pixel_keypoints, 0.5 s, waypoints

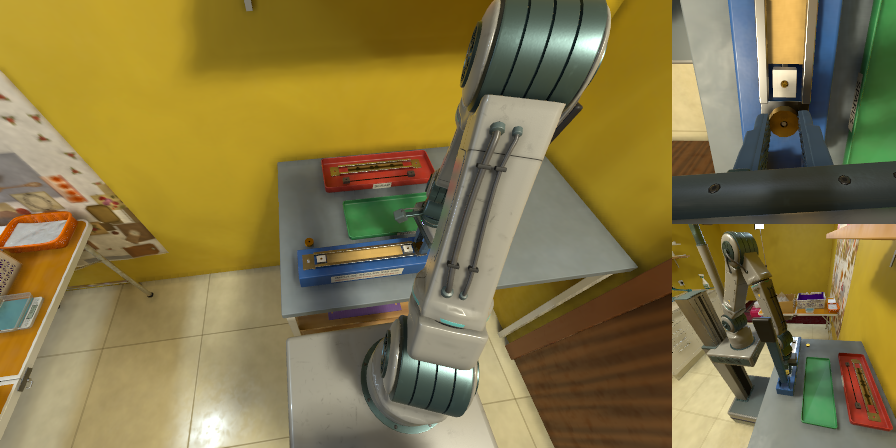R 233 55 790, 0 59 81, -23 -79 57, 25. Base. Head -8 54. Camera 760, 0 -59 -81

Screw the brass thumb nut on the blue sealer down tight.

R596489500583536506585522495 B500500500
